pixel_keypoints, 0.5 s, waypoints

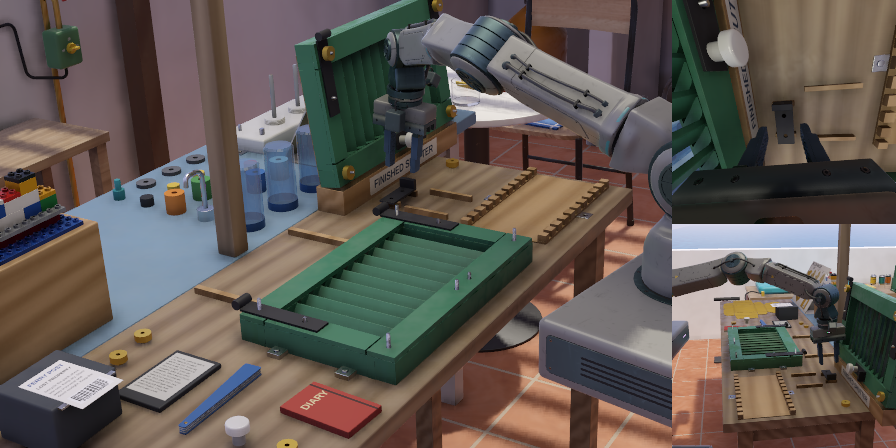R 126 -117 2122, -1 90 44, 83 25 -49, 43. Base. Camera 1608, -6 -91 -40

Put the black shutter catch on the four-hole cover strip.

R568325502551407502579418502 B500500500
